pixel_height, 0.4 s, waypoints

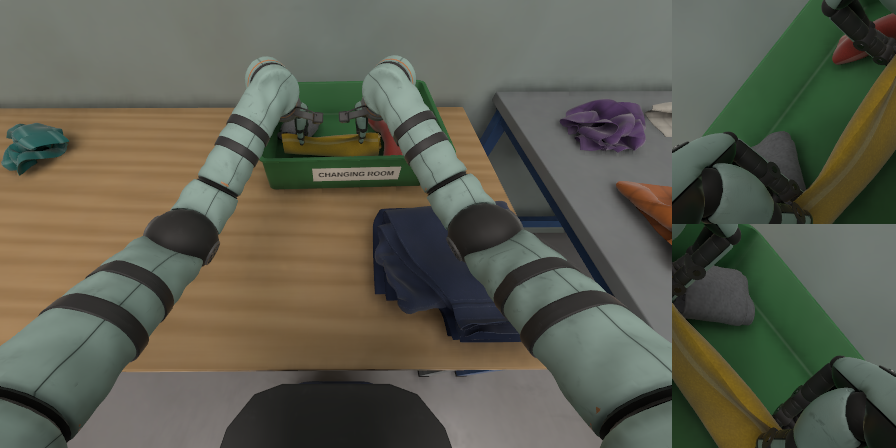R 62 402 534, -1 100 2, -15 -2 99, 0, tips 14 30 106, 15 44 106, 3 42 106. L -84 403 531, 0 100 2, -13 2 -99, 0, tips 14 -29 106, 20 -41 105, 2 -43 106. Base. Head 0 43. Camera 471, 0 83 56, 100 0 0

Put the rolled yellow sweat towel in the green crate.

R360138064498500500499t500520493i501489496m501492496 L301139063498500500500t501477491i496512494m502508496 B500500500
